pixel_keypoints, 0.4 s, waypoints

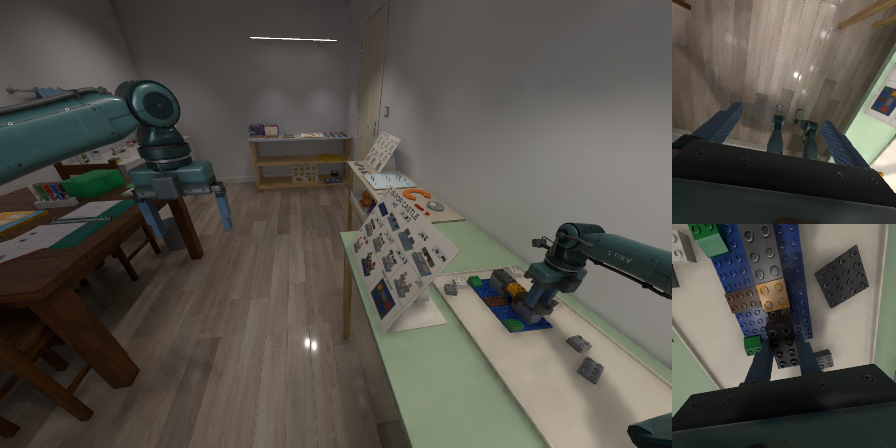R 547 208 609, 0 86 51, 99 -6 10, 30. L -274 5 434, 0 86 51, 98 -9 16, 110. Base. Camera 570, 0 -86 -51

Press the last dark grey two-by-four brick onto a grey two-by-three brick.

R715561526690611526697609521 B500500500
